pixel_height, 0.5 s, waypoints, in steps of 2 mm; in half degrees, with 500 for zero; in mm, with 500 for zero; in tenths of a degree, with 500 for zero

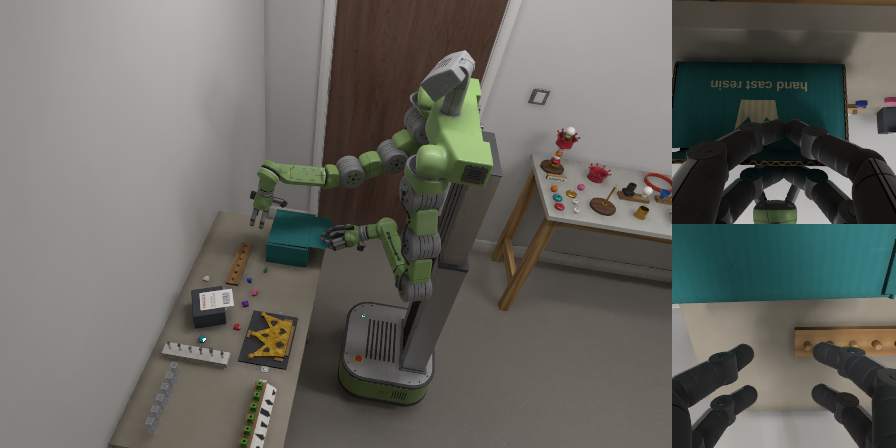R -184 1330 1385, -18 98 4, -13 1 -99, 44, tips 18 -30 147, 18 30 147, -18 30 146, -18 -30 147. L 87 1370 1333, -89 44 12, -13 -1 -99, 0, tips 19 7 146, 18 -6 146, -18 -6 145, -18 7 145. Base. Camera 2294, 6 69 72, 100 -9 0

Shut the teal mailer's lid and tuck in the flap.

R260228463499500499499t500501500i500500500m500500500r500500500 L324242454501501503500t500498499i500504498m500503499r500497499 B500500500
